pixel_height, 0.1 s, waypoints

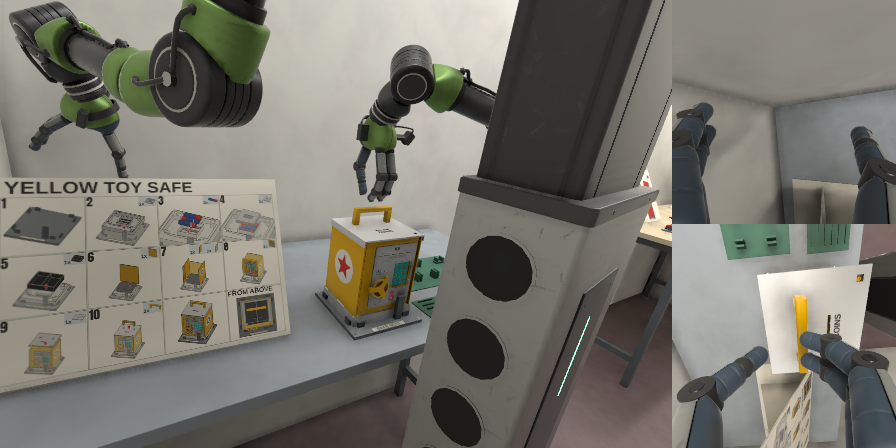R 88 157 699, 0 100 0, 49 0 -87, 30, tips 0 -24 145, 12 23 147, -12 23 147. L -501 150 697, -46 84 30, 88 38 28, 126, tips 0 75 145, 12 -74 147, -12 -74 147. Base. Camera 410, 3 32 95, 99 -11 0

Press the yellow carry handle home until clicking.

R369190253499500499500t500500500i500500500m500500500 L082157260500500499500 B500501500
